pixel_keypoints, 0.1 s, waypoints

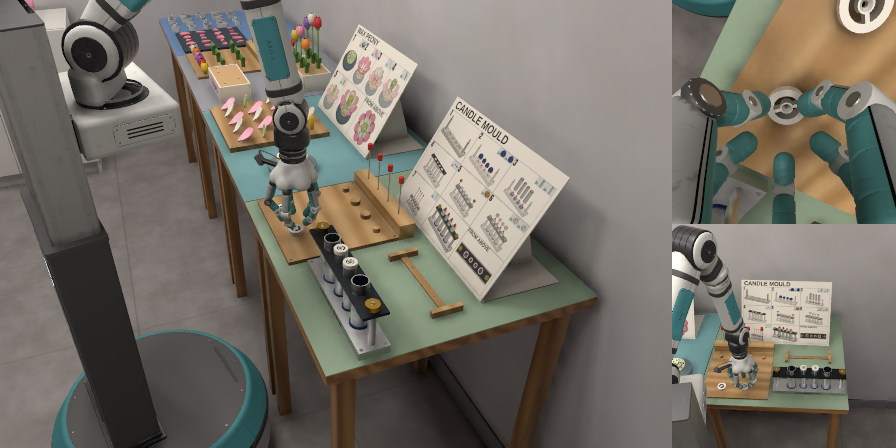R -93 -19 1356, 0 83 56, 100 -1 2, 42, tips 0 -29 146, 28 -9 147, 17 24 147, -17 24 146, -28 -9 146. Camera 799, 0 -83 -56

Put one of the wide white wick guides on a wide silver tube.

R456429511447496511470496511t500500500i500500499m500500499r500500500l500500500
